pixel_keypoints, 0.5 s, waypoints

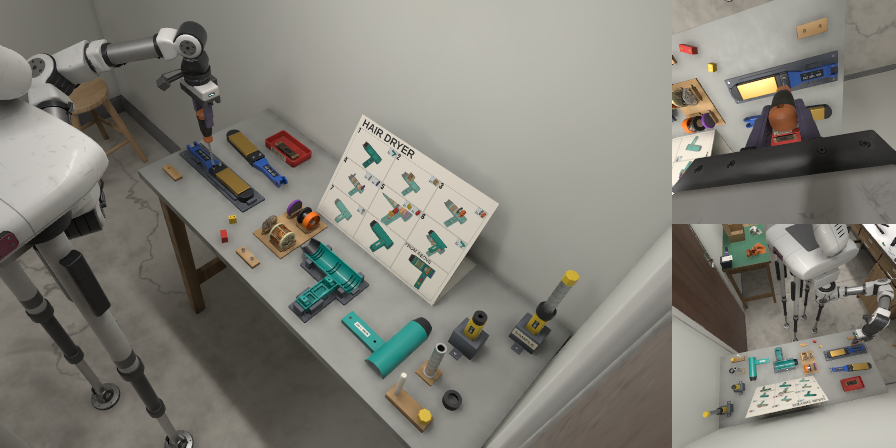R -347 -278 1294, -6 65 76, -69 -58 44, 31. Base. Camera 1021, 7 -66 -75

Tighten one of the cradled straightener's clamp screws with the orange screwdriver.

R362285504369351502368337505 B500500500
